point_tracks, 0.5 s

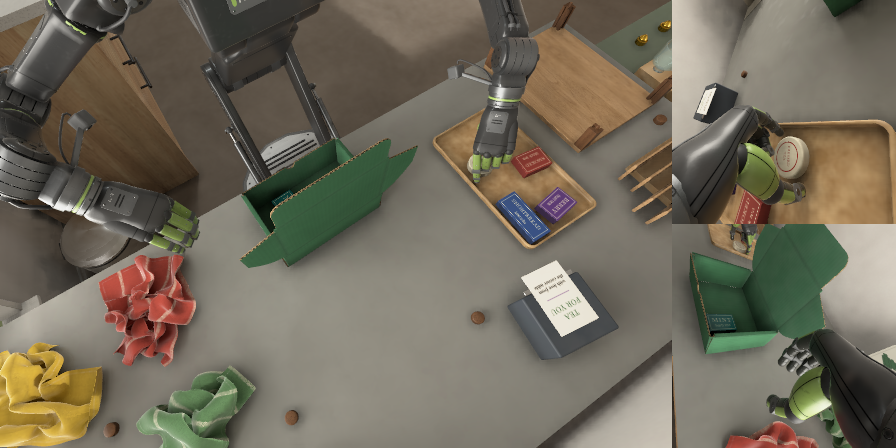R -277 4 634, 14 39 91, 97 12 -20, 41, tips 15 19 124, 21 75 125, 4 75 125, -13 76 122, -27 78 109. L 327 -138 819, 23 44 87, 35 -87 34, 48, tips 15 -4 124, 15 -90 125, 6 -43 74, -10 -40 66, -22 -39 60. Base. Camera 741, -6 -39 -92
0: (130.7, 193.2, 0.525)
1: (160.1, 223.4, 0.640)
2: (191.4, 227.6, 0.628)
3: (0.015, 0.019, 0.124)
4: (0.021, 0.075, 0.125)
5: (0.004, 0.075, 0.125)
6: (-0.013, 0.076, 0.122)
7: (-0.027, 0.078, 0.109)
10: (487.7, 125.7, 0.714)
11: (483.6, 149.4, 0.831)
12: (477.2, 173.8, 0.807)
13: (0.015, -0.004, 0.124)
14: (0.015, -0.090, 0.125)
15: (0.006, -0.043, 0.074)
16: (-0.010, -0.040, 0.066)
17: (-0.022, -0.039, 0.060)
base: (0.000, 0.000, 0.000)

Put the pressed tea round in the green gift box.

0: (130.6, 193.1, 0.525)
1: (160.2, 223.4, 0.640)
2: (191.3, 227.5, 0.628)
3: (0.015, 0.018, 0.124)
5: (0.004, 0.076, 0.125)
7: (-0.028, 0.078, 0.109)
10: (487.8, 125.5, 0.714)
11: (483.1, 151.9, 0.828)
12: (478.1, 170.9, 0.809)
13: (0.015, -0.014, 0.124)
14: (0.015, -0.079, 0.125)
15: (0.006, -0.044, 0.074)
17: (-0.021, -0.039, 0.059)
